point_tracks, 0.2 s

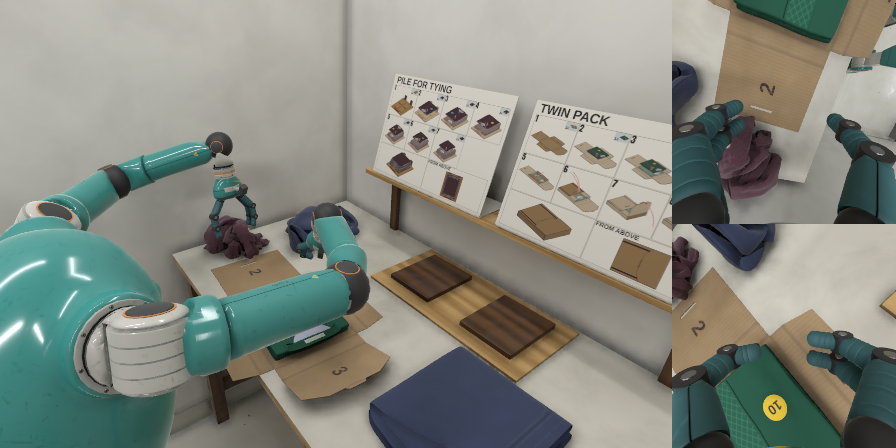R -43 103 1241, -9 51 86, 98 21 -2, 44, tips 0 -31 129, 12 30 130, -12 31 131. L -289 6 1260, 12 94 33, -69 32 -66, 93, tips 0 58 146, 12 -52 147, -12 -53 147. Base. Camera 757, -1 -89 -47
0: (322.9, 239.1, 1.138)
1: (308.9, 256.8, 1.242)
2: (331.1, 261.6, 1.240)
3: (0.000, -0.031, 0.129)
4: (0.012, 0.030, 0.130)
5: (-0.012, 0.031, 0.131)
10: (226.4, 185.0, 1.221)
11: (217.7, 231.7, 1.223)
12: (250.6, 219.1, 1.297)
13: (0.000, 0.058, 0.146)
14: (0.012, -0.052, 0.147)
15: (-0.012, -0.053, 0.147)
base: (0.000, 0.000, 0.000)

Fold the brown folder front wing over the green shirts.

0: (330.7, 240.8, 1.139)
1: (315.7, 260.7, 1.238)
2: (338.3, 263.1, 1.241)
3: (0.000, -0.031, 0.130)
4: (0.012, 0.031, 0.130)
10: (223.7, 195.0, 1.188)
11: (216.8, 242.2, 1.189)
12: (247.3, 231.5, 1.253)
13: (0.000, 0.051, 0.145)
14: (0.012, -0.043, 0.145)
15: (-0.012, -0.043, 0.145)
